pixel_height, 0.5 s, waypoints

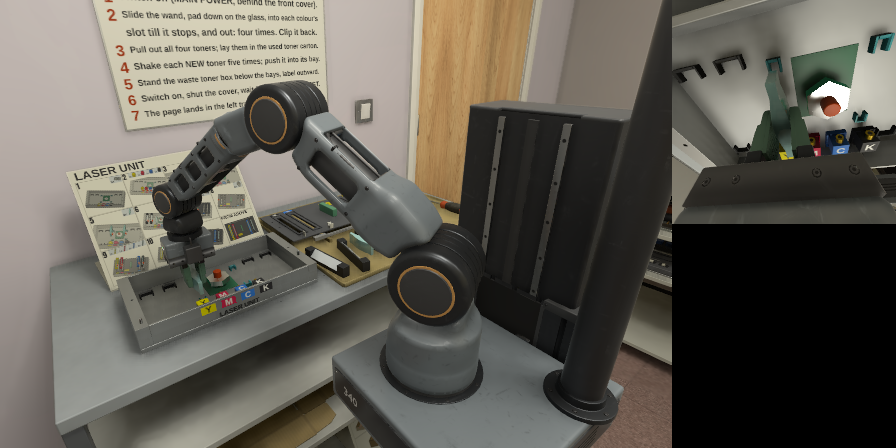R -330 438 726, 0 100 -1, 82 0 58, 17. Base. Camera 495, -1 40 91, 100 4 0

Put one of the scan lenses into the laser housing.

R194279049500499500493 B500500500
